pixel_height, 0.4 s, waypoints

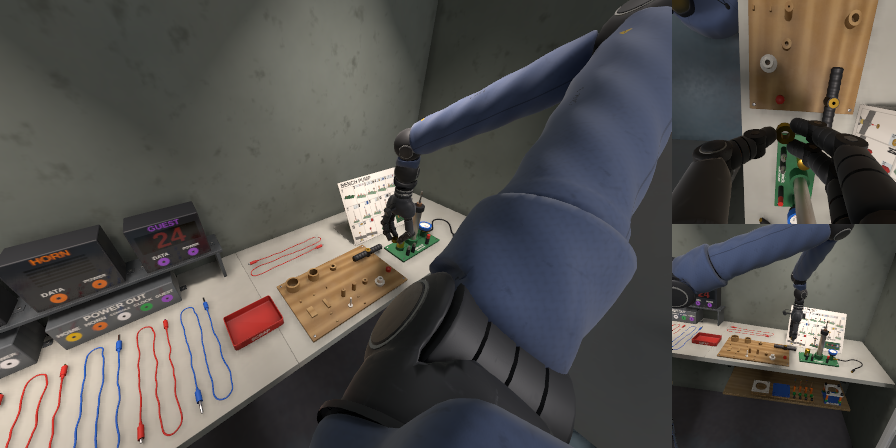R 228 545 735, 1 100 1, -59 -1 81, 14, tips 0 -21 176, 15 17 179, -15 15 178. Base. Head -57 33. Camera 700, 0 55 83, 100 0 0

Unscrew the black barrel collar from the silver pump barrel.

R385259078500500500486t500505499i500494498m500496499 B500500500
